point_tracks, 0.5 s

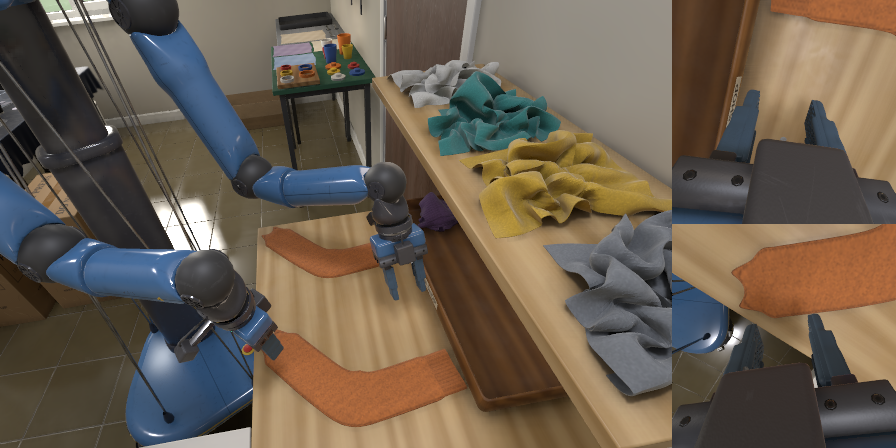R -129 212 656, 20 63 75, 79 35 -51, 45. L 143 127 733, 25 90 36, -95 29 -8, 46. Base. Camera 668, -8 -76 -65
0: (236.1, 311.4, 0.566)
1: (251.0, 332.4, 0.672)
2: (276.1, 351.0, 0.639)
10: (394.9, 233.5, 0.689)
11: (390.7, 291.6, 0.730)
12: (421.5, 281.5, 0.735)
base: (0.000, 0.000, 0.000)

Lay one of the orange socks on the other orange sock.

0: (247.7, 308.7, 0.603)
1: (260.8, 329.3, 0.709)
2: (283.6, 346.1, 0.677)
10: (416.5, 273.5, 0.630)
11: (411.5, 337.8, 0.659)
12: (440.7, 328.1, 0.668)
